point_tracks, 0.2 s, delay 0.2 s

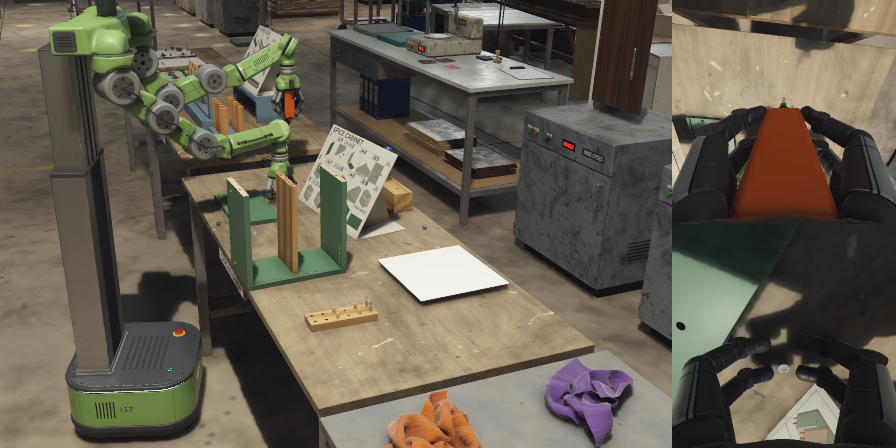R -198 -89 2752, 0 92 39, 49 -34 80, 24, tips 18 -20 131, 18 20 131, -18 20 130, -18 -20 131. L -183 -427 2909, 0 92 38, 91 -16 39, 35, tips 20 24 145, 18 -26 146, -18 -25 146, -18 26 146. Base. Camera 988, 0 -92 -39
0: (279.3, 167.0, 2.705)
1: (276.9, 200.4, 2.734)
2: (283.6, 196.6, 2.769)
3: (0.018, -0.020, 0.131)
4: (0.018, 0.020, 0.131)
5: (-0.018, 0.020, 0.130)
6: (-0.018, -0.020, 0.131)
10: (286.5, 80.4, 2.863)
11: (293.8, 110.9, 2.920)
12: (280.5, 112.3, 2.898)
13: (0.020, 0.024, 0.145)
14: (0.018, -0.026, 0.146)
15: (-0.018, -0.025, 0.146)
16: (-0.018, 0.026, 0.146)
base: (0.000, 0.000, 0.000)

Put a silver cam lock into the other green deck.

0: (279.2, 167.2, 2.705)
1: (277.0, 200.5, 2.735)
2: (283.4, 196.9, 2.769)
3: (0.018, -0.017, 0.131)
4: (0.018, 0.017, 0.131)
5: (-0.018, 0.018, 0.130)
6: (-0.018, -0.017, 0.131)
10: (286.5, 80.2, 2.863)
11: (292.0, 110.9, 2.917)
12: (282.3, 111.9, 2.901)
13: (0.018, -0.007, 0.130)
14: (0.017, 0.018, 0.123)
15: (-0.019, 0.018, 0.123)
16: (-0.019, -0.017, 0.124)
